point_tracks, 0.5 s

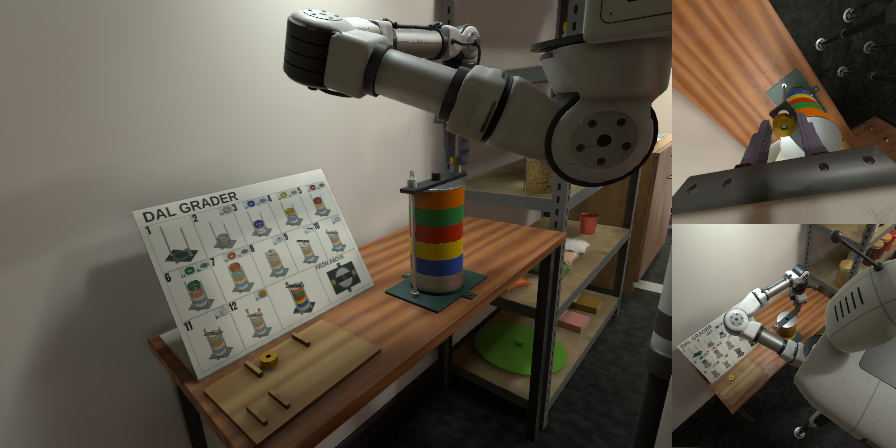R 261 -143 815, 8 95 30, 30 27 -92, 36. Base. Camera 407, -9 -95 -30
0: (456.5, 98.5, 0.779)
1: (448.0, 155.4, 0.841)
2: (463.4, 158.1, 0.789)
base: (0.000, 0.000, 0.000)

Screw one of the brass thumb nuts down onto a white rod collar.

0: (456.4, 98.6, 0.779)
1: (452.7, 156.3, 0.824)
2: (458.2, 157.3, 0.806)
